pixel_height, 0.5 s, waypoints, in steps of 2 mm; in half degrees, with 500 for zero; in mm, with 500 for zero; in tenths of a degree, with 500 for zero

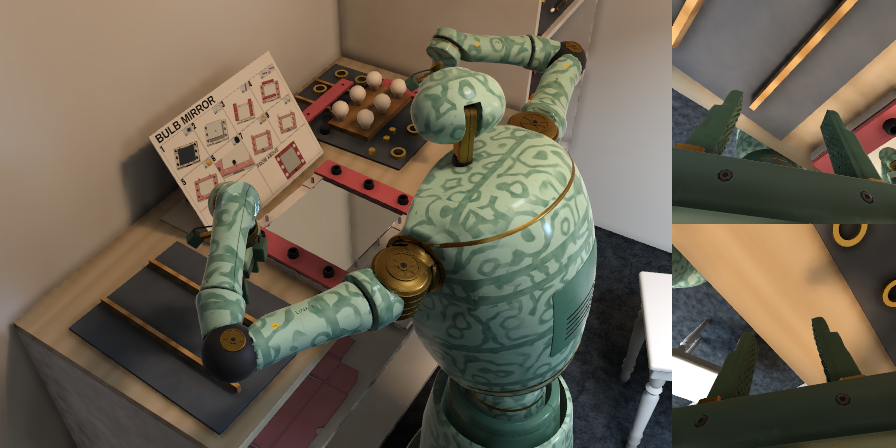R 203 1112 1546, 0 100 -1, -52 1 85, 50. L -227 1100 1029, -1 100 2, 14 -1 99, 72. Base. Camera 2029, -4 68 73, 100 5 0

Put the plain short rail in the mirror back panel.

R442122459 L248281465499501501500 B527408655
